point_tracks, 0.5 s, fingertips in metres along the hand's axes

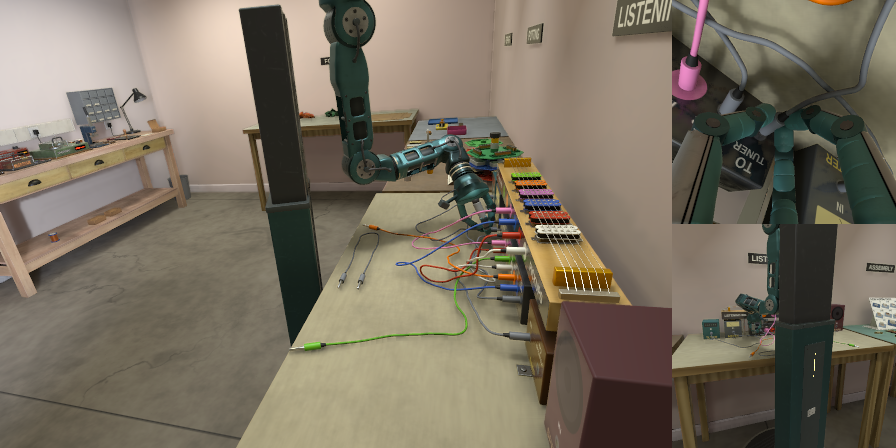R 416 9 1086, 45 87 19, 14 -28 95, 7, tips 0 -18 153, 8 5 149, -8 4 150. Base. Camera 505, -10 -92 -38
0: (467.8, 187.7, 1.063)
1: (485.5, 227.5, 1.073)
2: (483.3, 224.7, 1.099)
3 thumb: (0.000, -0.018, 0.153)
4 index: (0.008, 0.005, 0.149)
5 middle: (-0.008, 0.004, 0.150)
base: (0.000, 0.000, 0.000)

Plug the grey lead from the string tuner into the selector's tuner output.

0: (474.2, 187.5, 1.059)
1: (492.1, 227.6, 1.067)
2: (489.3, 224.3, 1.098)
3 thumb: (0.000, 0.009, 0.138)
4 index: (-0.012, -0.007, 0.133)
5 middle: (0.016, -0.009, 0.131)
